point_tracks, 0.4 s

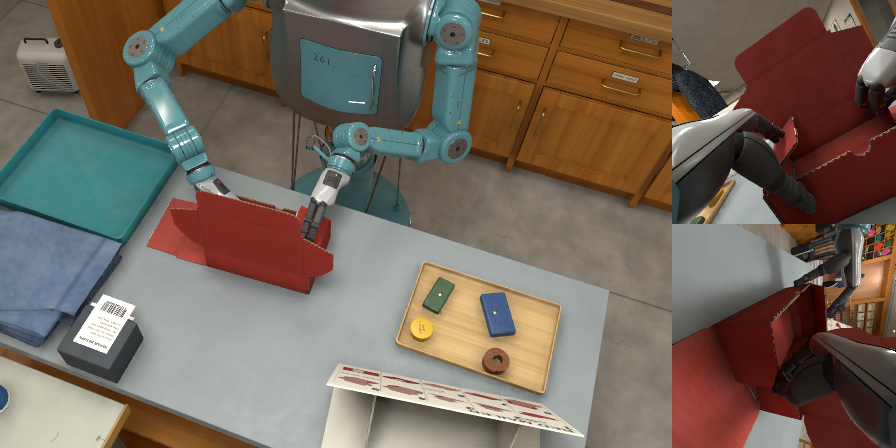R -259 29 1539, -19 92 34, 96 25 -15, 0, tips 14 40 123, 21 53 126, 4 51 124. L -59 5 1522, -34 83 44, 14 -42 90, 93, tips 15 8 124, 20 -100 126, 4 -100 126. Base. Camera 1337, 3 -57 -82
0: (227.6, 185.8, 1.499)
1: (216.3, 234.5, 1.541)
2: (224.5, 236.8, 1.538)
3: (0.014, 0.040, 0.123)
4: (0.021, 0.053, 0.126)
5: (0.004, 0.051, 0.124)
10: (326.7, 179.2, 1.469)
11: (312.7, 215.0, 1.572)
12: (304.1, 236.2, 1.471)
13: (0.015, 0.008, 0.124)
14: (0.020, -0.100, 0.126)
15: (0.004, -0.100, 0.126)
base: (0.000, 0.000, 0.000)

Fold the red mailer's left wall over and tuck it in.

0: (228.4, 188.4, 1.507)
1: (217.3, 236.4, 1.551)
2: (225.7, 238.7, 1.548)
3: (0.017, 0.066, 0.110)
4: (0.019, 0.034, 0.117)
5: (0.004, 0.046, 0.121)
10: (312.3, 191.2, 1.452)
11: (309.7, 214.7, 1.576)
12: (295.1, 247.5, 1.490)
13: (0.015, 0.009, 0.124)
14: (0.021, -0.102, 0.125)
15: (0.004, -0.102, 0.126)
